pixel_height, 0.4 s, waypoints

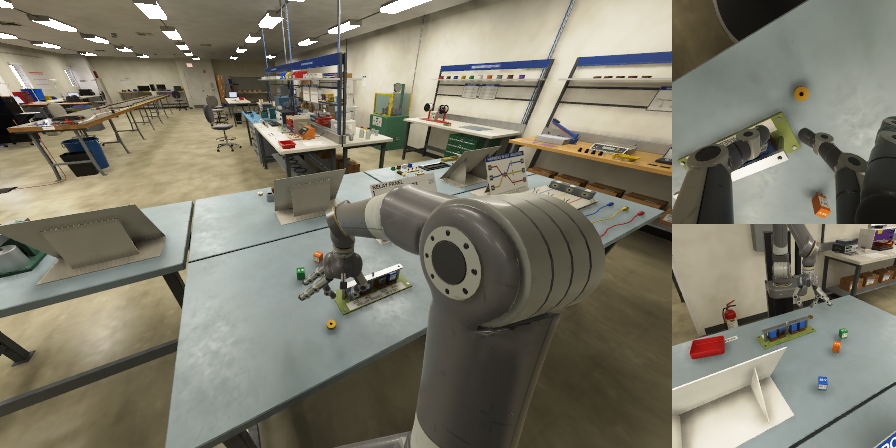R 20 577 486, 0 100 0, -100 0 7, 38, tips 0 -31 176, 30 123 158, 0 30 178, -30 123 158. Base. Camera 696, 0 54 84, 100 0 0

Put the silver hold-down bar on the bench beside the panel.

R347286129500576500501t500499500i500502498m500500500r500502498 B500500500
